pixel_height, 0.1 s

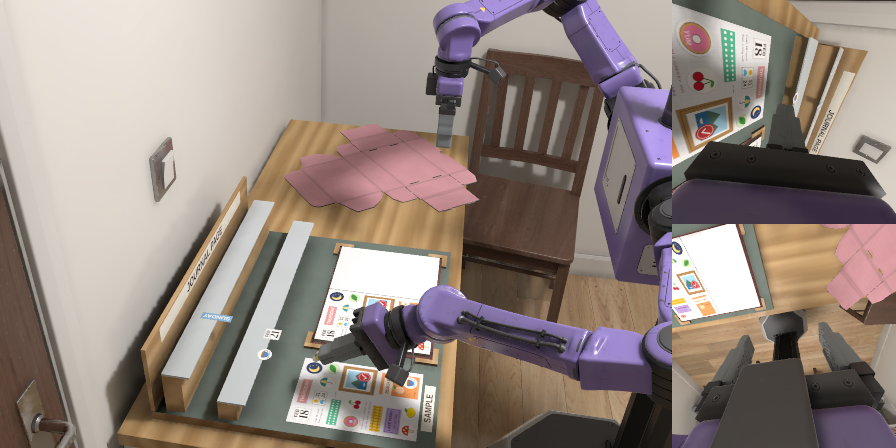R 233 634 1316, 0 100 0, 18 0 98, 94. L 2 825 866, -83 53 14, -53 -84 10, 0. Base. Camera 919, 1 55 84, 100 -2 0

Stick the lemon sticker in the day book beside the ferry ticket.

R444129285500500500500 L361338090498500485501 B500500500
